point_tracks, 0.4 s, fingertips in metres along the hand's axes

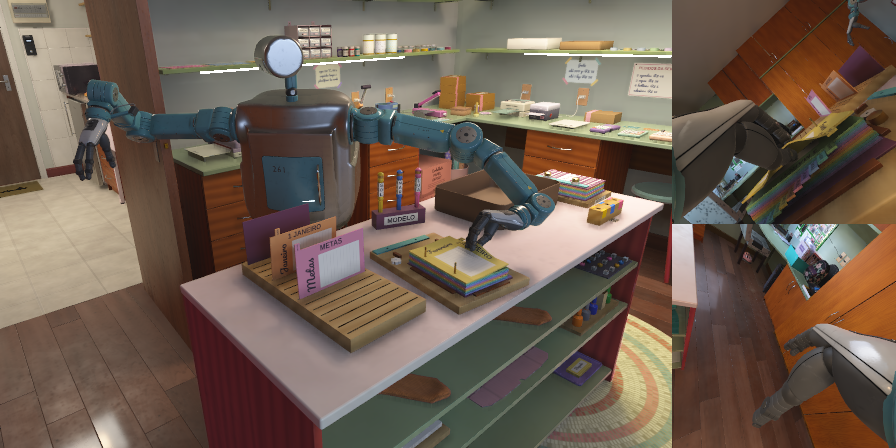R -659 -152 1302, 3 92 38, -17 38 -91, 96, tips 15 -12 123, 21 106 124, 4 106 125. L 343 55 1175, -61 79 -7, 61 53 59, 0, tips 15 -38 124, 21 -53 126, 5 -53 126. Base. Camera 1385, -3 -92 -38
0: (89.1, 125.2, 1.256)
1: (111.4, 163.0, 1.355)
2: (85.2, 174.3, 1.249)
3 thumb: (0.015, -0.012, 0.123)
4 index: (0.021, 0.106, 0.124)
5 middle: (0.004, 0.106, 0.125)
10: (499.2, 207.3, 1.183)
11: (473.0, 246.8, 1.181)
12: (469.4, 242.8, 1.169)
13 thumb: (0.015, -0.038, 0.124)
14 index: (0.021, -0.053, 0.126)
15 middle: (0.005, -0.053, 0.126)
base: (0.000, 0.000, 0.000)

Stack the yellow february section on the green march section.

0: (89.1, 125.2, 1.256)
1: (111.4, 163.0, 1.355)
2: (85.2, 174.4, 1.249)
10: (499.1, 207.4, 1.183)
11: (473.6, 247.6, 1.183)
12: (468.6, 241.9, 1.166)
13 thumb: (0.015, -0.032, 0.125)
14 index: (0.021, -0.060, 0.125)
15 middle: (0.005, -0.060, 0.125)
base: (0.000, 0.000, -0.001)
